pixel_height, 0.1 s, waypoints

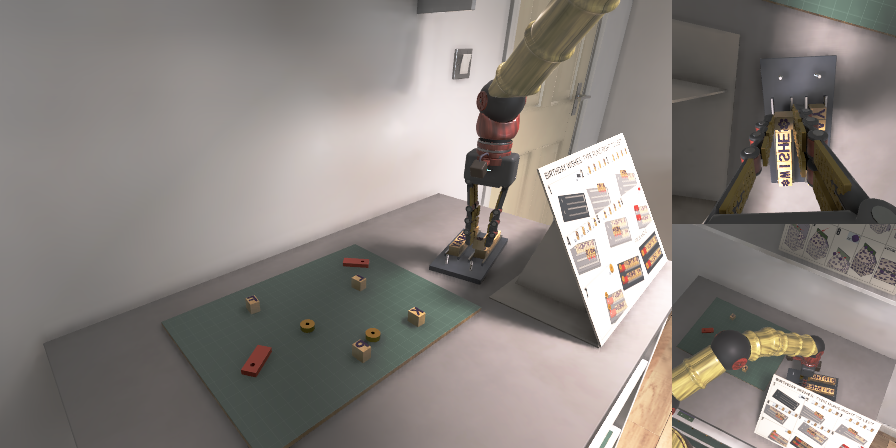R 306 371 776, 0 100 0, -83 0 56, 23. Base. Camera 445, 0 40 91, 100 1 0

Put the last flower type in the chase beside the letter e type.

R479235074500500500497 B501500500
